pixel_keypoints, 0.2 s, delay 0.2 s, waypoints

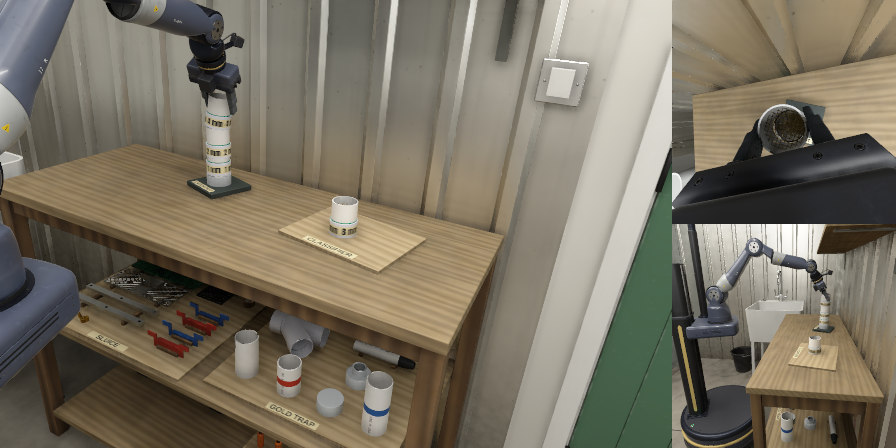R -281 -290 1247, -2 56 83, 93 31 -19, 55. Base. Camera 490, 7 -91 -42

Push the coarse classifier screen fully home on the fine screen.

R375263501373318500396328502 B500500500
